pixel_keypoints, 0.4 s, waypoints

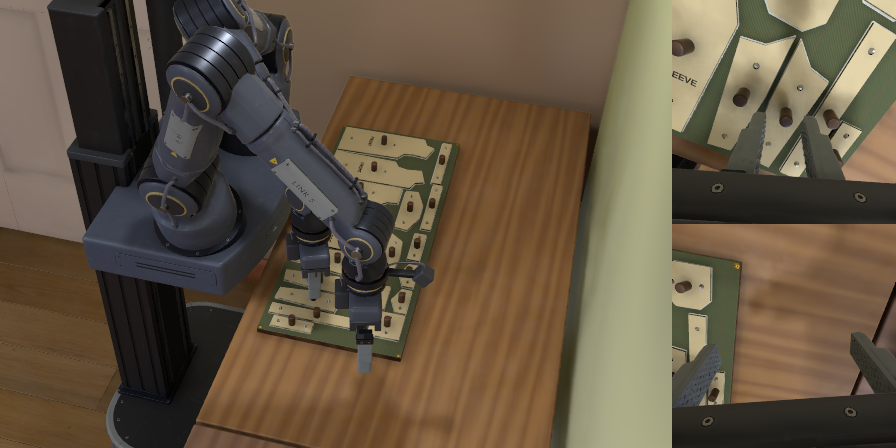R 43 174 1522, 0 73 69, 0 69 -73, 110. L -40 105 1704, -1 73 69, 12 68 -72, 30. Base. Camera 1294, 0 -73 -68

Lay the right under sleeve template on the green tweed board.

R527585500 L500437484503542476496489494 B500500500
